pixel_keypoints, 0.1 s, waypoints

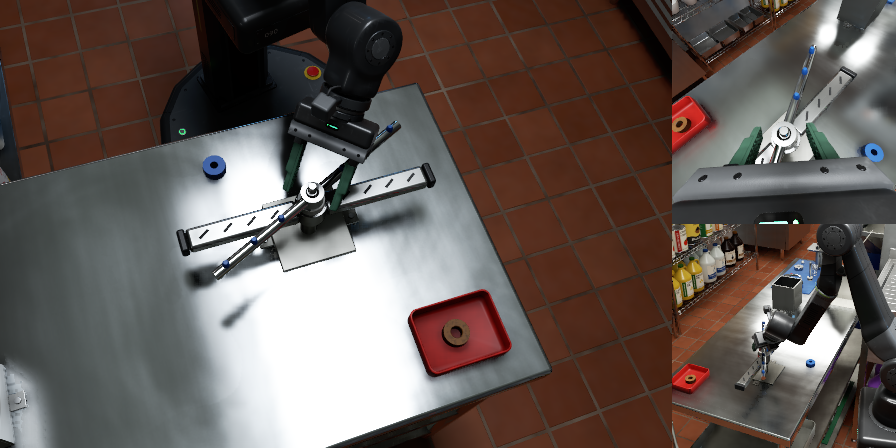R -33 -46 966, -31 86 41, -92 -39 10, 62. Camera 985, 8 -42 -90

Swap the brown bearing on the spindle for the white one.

R505316471505453472450420472
